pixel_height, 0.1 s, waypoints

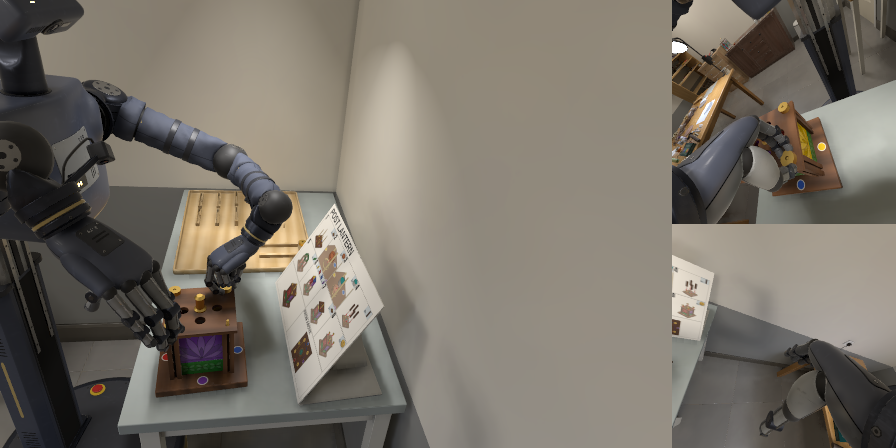R -210 400 417, 0 100 0, 96 0 -27, 96, tips 15 -12 123, 21 106 124, 4 106 125, -13 107 122, -28 104 102. L -179 648 793, -1 100 0, 87 1 49, 15, tips 17 -30 124, 24 -61 125, 6 -60 125, -10 -43 56, -22 -42 51. Base. Camera 817, 6 50 86, 99 -11 0

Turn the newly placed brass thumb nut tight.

R131314418499499500500t500500500 L225285170500500500487t500501500i500499500m500499500r500500500l501501501 B500500500
